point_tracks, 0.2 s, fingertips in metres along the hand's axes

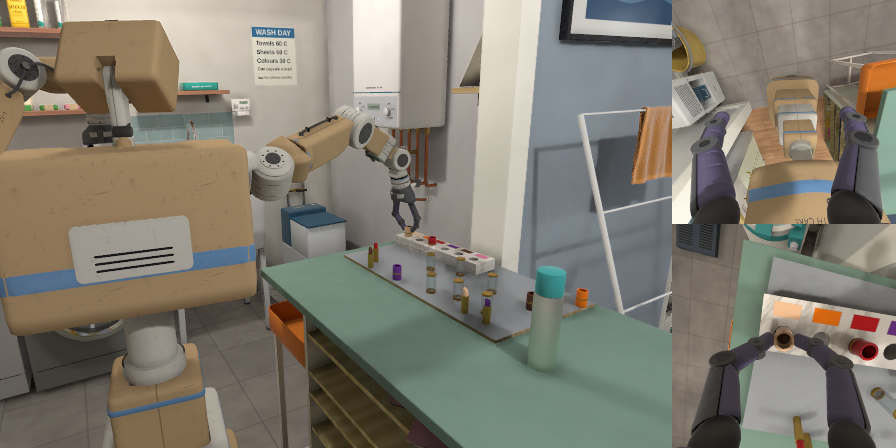R 233 10 1510, 22 88 42, 64 19 -74, 18, tips 0 -18 146, 0 17 146. L -604 -115 1245, 2 96 27, 93 -12 34, 126, tips 0 75 146, 0 -74 147. Base. Camera 501, -2 -96 -27
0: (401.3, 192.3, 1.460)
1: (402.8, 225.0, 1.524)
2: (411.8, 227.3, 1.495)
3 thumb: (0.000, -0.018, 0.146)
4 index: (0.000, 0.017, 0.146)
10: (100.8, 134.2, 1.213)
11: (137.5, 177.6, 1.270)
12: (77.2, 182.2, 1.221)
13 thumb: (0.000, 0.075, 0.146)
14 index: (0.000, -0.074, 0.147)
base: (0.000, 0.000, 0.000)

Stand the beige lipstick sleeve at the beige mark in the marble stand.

0: (401.4, 194.3, 1.462)
1: (404.5, 227.2, 1.521)
2: (410.2, 228.7, 1.503)
3 thumb: (0.000, -0.015, 0.145)
4 index: (0.000, 0.014, 0.145)
10: (100.7, 134.2, 1.212)
11: (137.4, 177.5, 1.270)
12: (77.2, 182.3, 1.221)
